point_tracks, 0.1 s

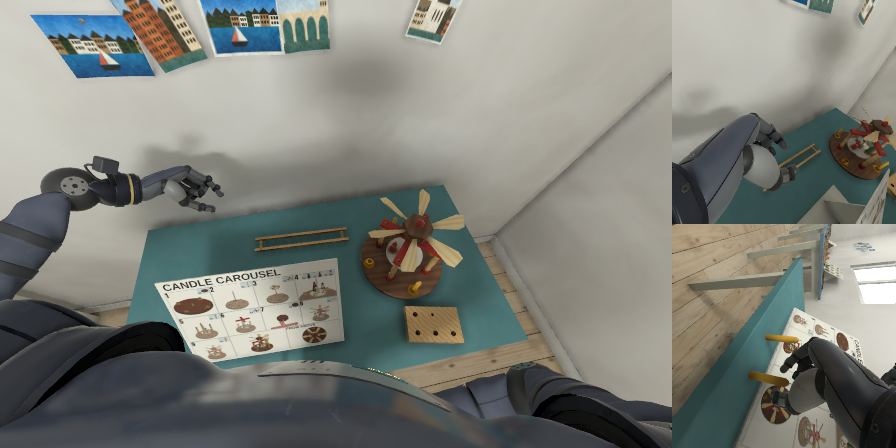R -65 377 652, -7 -23 97, -99 9 -6, 16, tips 15 25 124, 15 69 126, 7 44 74, -9 40 66, -21 39 60. L -280 -55 571, 69 48 54, -16 83 -53, 15, tips 15 -26 124, 15 -68 125, 6 -43 74, -10 -40 66, -21 -39 60. Base. Camera 817, 0 -53 -85
0: (308.7, 411.0, 0.536)
1: (316.9, 366.3, 0.653)
2: (303.2, 367.9, 0.651)
3: (0.015, 0.025, 0.124)
4: (0.015, 0.069, 0.126)
5: (0.007, 0.044, 0.074)
6: (-0.009, 0.040, 0.066)
7: (-0.021, 0.039, 0.060)
10: (156.3, 167.5, 0.507)
11: (209.4, 205.0, 0.562)
12: (215.9, 193.1, 0.581)
13: (0.015, -0.026, 0.124)
14: (0.015, -0.068, 0.125)
15: (0.006, -0.043, 0.074)
16: (-0.010, -0.040, 0.066)
17: (-0.021, -0.039, 0.060)
base: (0.000, 0.000, 0.000)

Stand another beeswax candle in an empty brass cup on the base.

0: (309.2, 408.1, 0.541)
1: (317.0, 364.5, 0.659)
2: (303.4, 366.3, 0.657)
6: (-0.010, 0.040, 0.065)
10: (156.1, 167.5, 0.506)
11: (209.3, 205.0, 0.561)
12: (215.8, 193.1, 0.580)
13: (0.015, -0.025, 0.124)
15: (0.006, -0.044, 0.074)
